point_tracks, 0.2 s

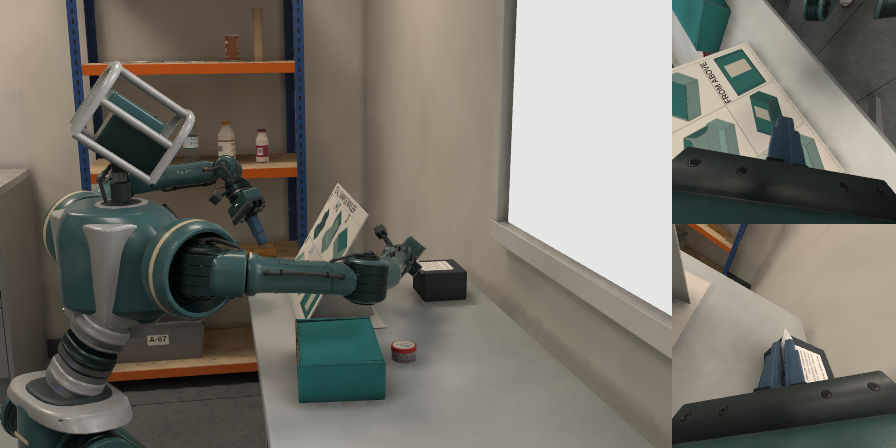R 183 92 1937, 21 7 97, 63 -77 -9, 5. L -186 40 1913, 44 87 -22, -47 43 77, 0. Base. Camera 1414, -1 -98 -22
0: (401.2, 258.5, 1.820)
1: (404.3, 263.2, 1.938)
2: (410.4, 255.7, 1.936)
10: (241.2, 197.5, 1.940)
11: (259.3, 240.6, 1.921)
12: (262.5, 237.2, 1.906)
base: (0.000, 0.000, 0.000)

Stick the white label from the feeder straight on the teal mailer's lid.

0: (403.3, 258.5, 1.821)
1: (407.2, 262.8, 1.938)
2: (412.3, 256.6, 1.936)
10: (241.7, 197.7, 1.940)
11: (259.8, 240.7, 1.922)
12: (263.0, 237.4, 1.906)
